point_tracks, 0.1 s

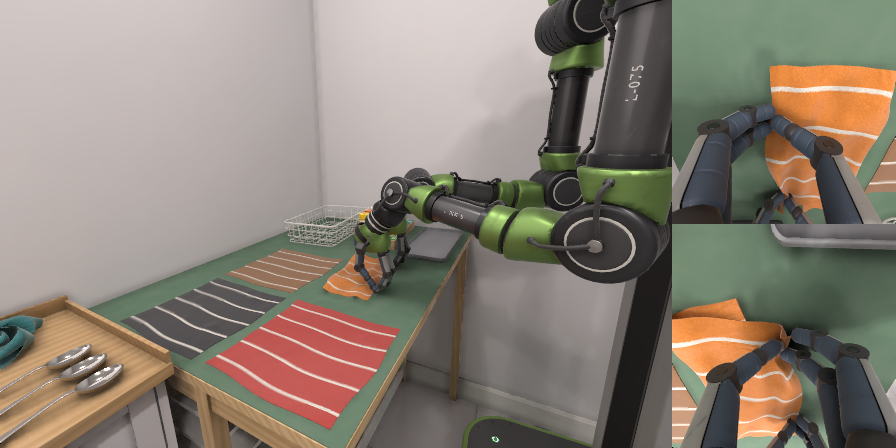R 155 109 893, 2 97 26, 91 8 -40, 4, tips 0 -12 145, 12 16 145, -12 2 146. L 85 146 760, 0 96 26, -86 -13 50, 0, tips 0 -6 142, 12 -18 145, -12 -21 145. Base. Camera 1127, -4 -97 -25
0: (389.8, 220.4, 0.862)
1: (384.8, 260.4, 0.897)
2: (392.9, 261.5, 0.888)
3: (0.000, -0.012, 0.145)
4: (0.012, 0.016, 0.145)
5: (-0.012, 0.002, 0.146)
10: (371.0, 235.8, 0.729)
11: (365.9, 281.7, 0.765)
12: (373.4, 283.6, 0.755)
13: (0.000, -0.006, 0.142)
14: (0.012, -0.018, 0.145)
15: (-0.012, -0.021, 0.145)
base: (0.000, 0.000, 0.000)

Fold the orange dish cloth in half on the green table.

0: (389.7, 221.1, 0.863)
1: (385.4, 261.1, 0.897)
2: (392.3, 262.0, 0.890)
3: (0.000, 0.005, 0.137)
4: (0.012, 0.007, 0.142)
5: (-0.012, -0.013, 0.139)
10: (370.0, 234.1, 0.729)
11: (362.3, 279.4, 0.769)
12: (376.1, 282.7, 0.751)
13: (0.000, 0.015, 0.145)
14: (0.012, -0.025, 0.146)
15: (-0.012, -0.025, 0.146)
